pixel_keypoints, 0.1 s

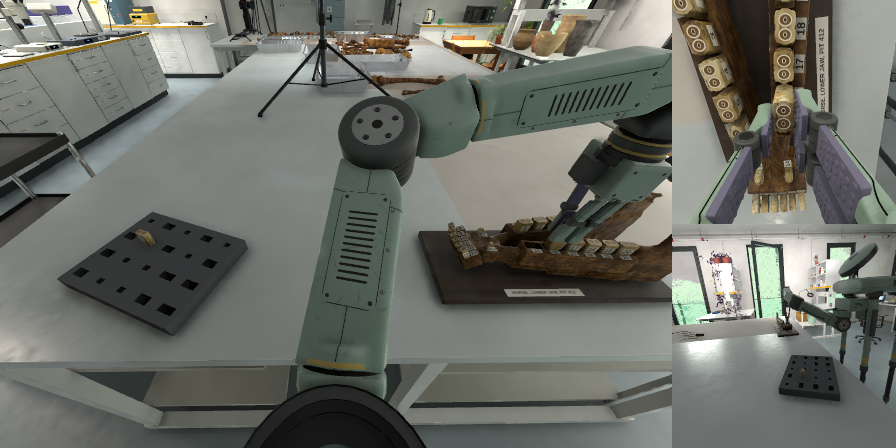R 407 8 442, 0 73 68, -11 68 -73, 16. Base. Head -1 43. Camera 451, 0 -73 -68

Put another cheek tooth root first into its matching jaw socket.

R769431530716506519724523530
